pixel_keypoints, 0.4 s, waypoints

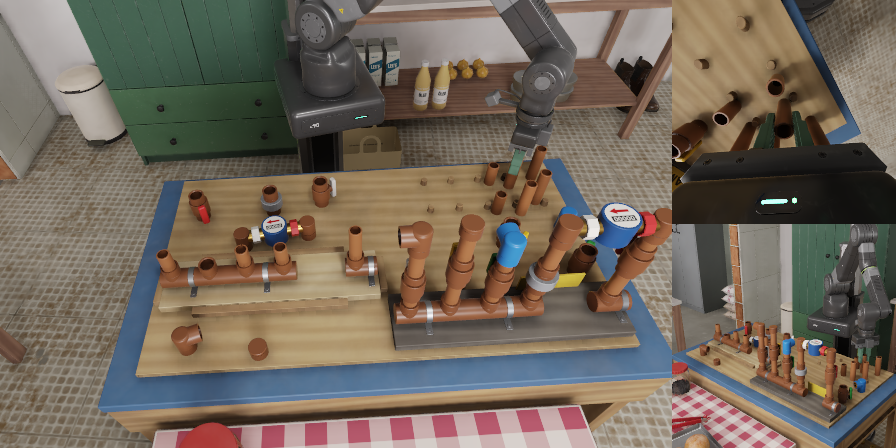R 403 -133 1012, 3 66 75, 46 -68 57, 23. Base. Camera 763, -3 -66 -75

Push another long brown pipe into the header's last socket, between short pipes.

R696328479679401487682393474 B500500500
